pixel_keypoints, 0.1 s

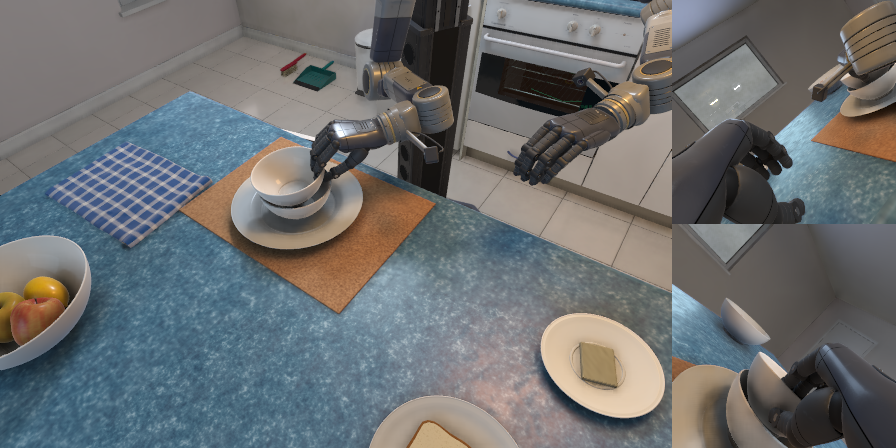R -25 -93 813, -59 63 51, -76 -21 -62, 2, tips 16 38 124, 20 58 125, 4 51 124, -12 50 121, -27 57 109. L 330 -86 727, -46 77 45, 78 11 61, 34, tips 15 -22 125, 21 -71 125, 4 -71 125, -13 -72 122, -28 -73 109. Camera 1517, -8 -69 -72

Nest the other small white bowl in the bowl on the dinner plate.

R525357501489428500482424504t499503499i500499499 L742329500701427502683417498t500500500i500500500r500500500l500500500
